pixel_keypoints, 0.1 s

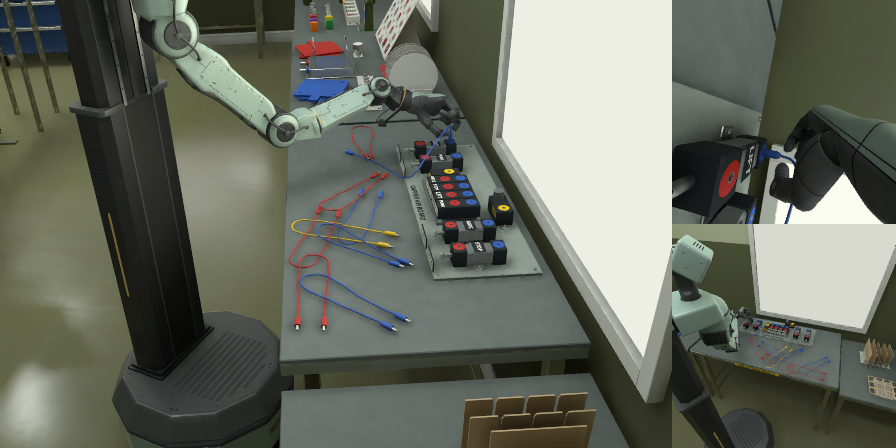R 356 -278 2053, 65 72 -23, 70 -46 54, 11, tips 22 35 129, 23 78 131, 8 52 89, -13 49 80. Base. Camera 906, -4 -86 -51

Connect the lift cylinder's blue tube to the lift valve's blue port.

R584315501607359500615351502t500498500i500501500m500500501r500500500 B500500500
